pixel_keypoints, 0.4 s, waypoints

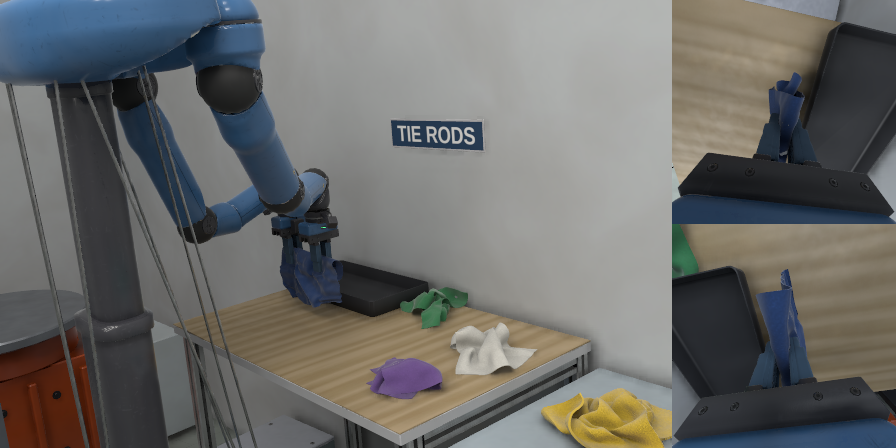R -37 110 2058, 9 97 21, -79 20 -58, 19. L -116 94 2161, 9 97 22, 79 -20 57, 16. Base. Camera 1544, -9 -97 -22

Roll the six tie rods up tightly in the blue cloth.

R474508495483571494473576496 L446498495455560494447563496
